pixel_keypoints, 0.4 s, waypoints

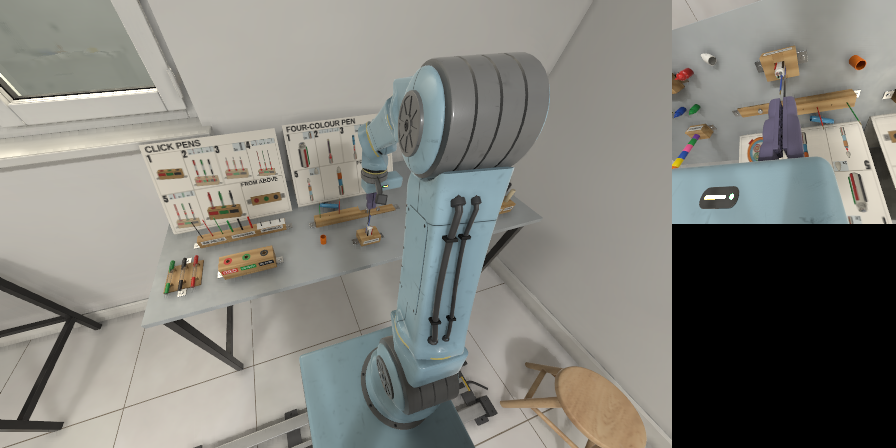R 102 -58 651, 3 73 68, -96 21 -19, 2. Camera 610, 0 -68 -73

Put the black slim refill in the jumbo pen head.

R539414505536469503532470506
